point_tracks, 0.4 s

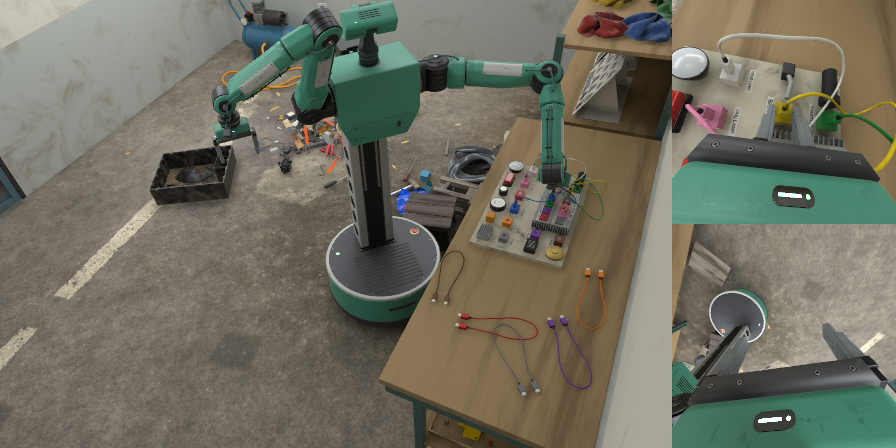R -324 -235 1846, 12 72 68, -95 27 -12, 110. L 836 -164 2088, 42 5 90, 87 25 -42, 24. Base. Camera 1471, -12 -72 -68
0: (229.8, 123.0, 1.764)
1: (257.4, 148.2, 1.854)
2: (219.7, 158.1, 1.838)
10: (552.6, 175.9, 1.979)
11: (560.7, 181.1, 2.078)
12: (548.7, 178.6, 2.097)
base: (0.000, 0.000, 0.000)

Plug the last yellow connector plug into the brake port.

0: (229.7, 123.3, 1.764)
1: (257.3, 148.4, 1.854)
2: (219.6, 158.4, 1.838)
10: (554.1, 164.4, 1.924)
11: (561.8, 172.3, 2.023)
12: (549.5, 169.8, 2.042)
